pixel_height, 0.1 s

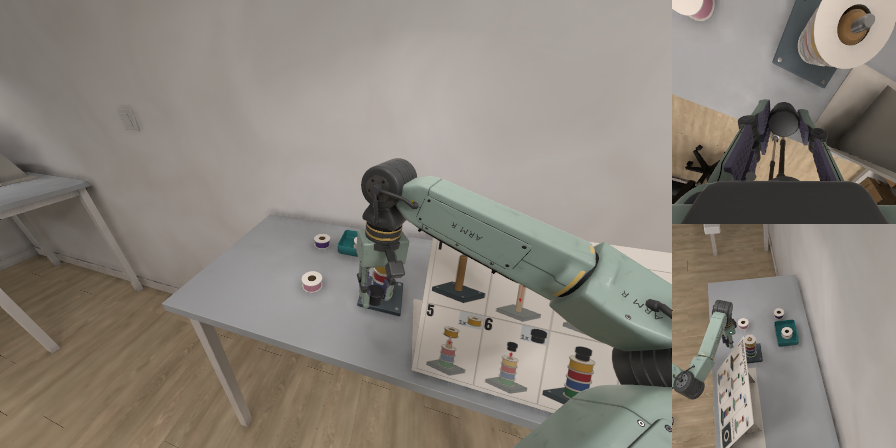R 84 372 350, 0 100 0, 99 0 13, 35. Base. Camera 484, 0 50 87, 100 0 0

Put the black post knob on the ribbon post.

R380268153500495500490 B500500500
